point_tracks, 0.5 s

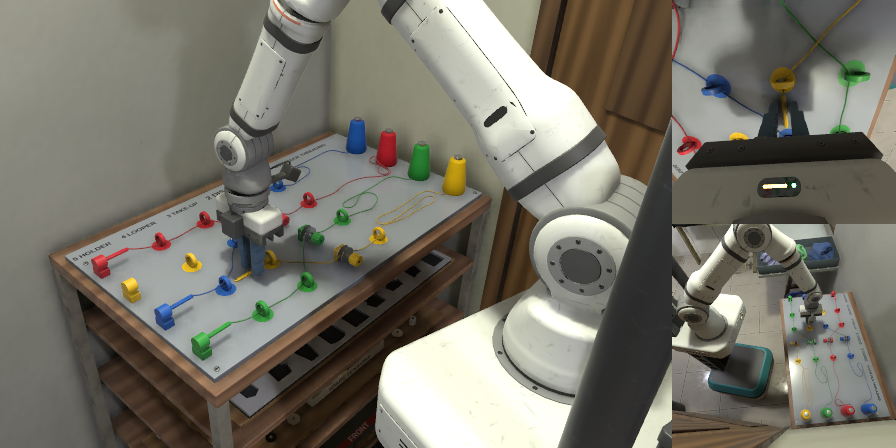R -140 67 1041, -2 83 56, 74 39 -55, 17. Base. Camera 649, 2 -84 -55
0: (247.2, 202.0, 0.975)
1: (244.3, 258.0, 1.051)
2: (258.7, 267.3, 1.031)
base: (0.000, 0.000, 0.000)

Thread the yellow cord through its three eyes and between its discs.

0: (257.7, 197.2, 0.989)
1: (253.4, 253.2, 1.065)
2: (267.8, 262.3, 1.044)
